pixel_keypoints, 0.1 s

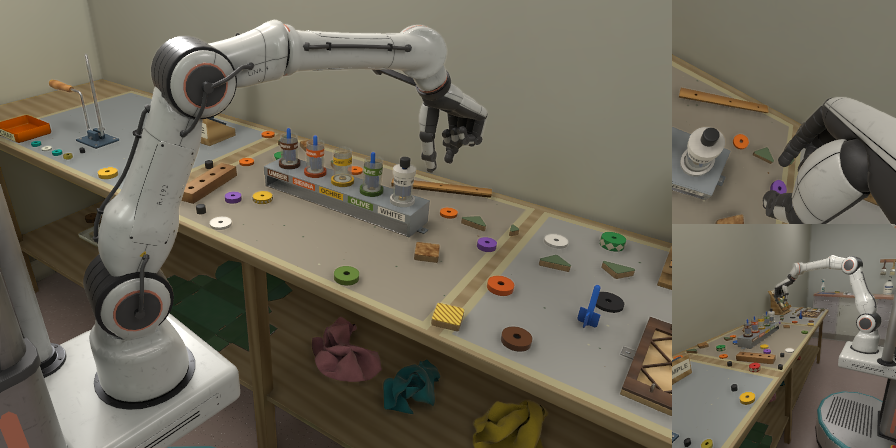R 228 -141 1241, -1 86 52, 72 -35 59, 22, tips 22 36 176, 22 96 178, 9 62 106, -14 58 93, -30 55 85. Base. Camera 1518, 1 -86 -50

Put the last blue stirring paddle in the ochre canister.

R629338476617422479628414475t500500500i500500500m500500499r500500500l500500500 B500500500
